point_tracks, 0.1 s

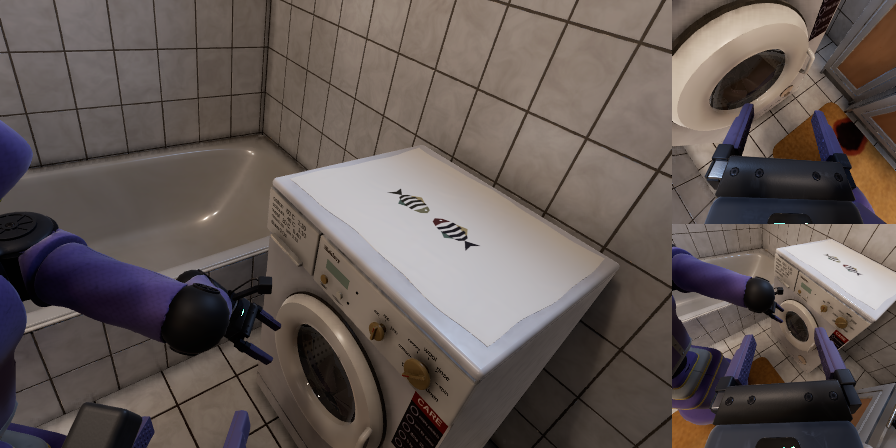R -114 162 324, 2 -32 95, 99 -9 -5, 68. L -126 222 793, 69 62 37, -9 59 -80, 67. Camera 1291, 16 -80 -58
0: (103.9, 621.7, 0.210)
1: (133.3, 435.6, 0.326)
2: (244.2, 428.8, 0.322)
10: (218.3, 305.5, 0.748)
11: (263.5, 359.5, 0.758)
12: (273.6, 322.0, 0.828)

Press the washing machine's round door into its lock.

0: (107.6, 618.9, 0.212)
1: (135.7, 434.5, 0.328)
2: (246.2, 427.8, 0.323)
10: (212.4, 304.3, 0.741)
11: (257.7, 359.3, 0.750)
12: (268.7, 321.4, 0.821)
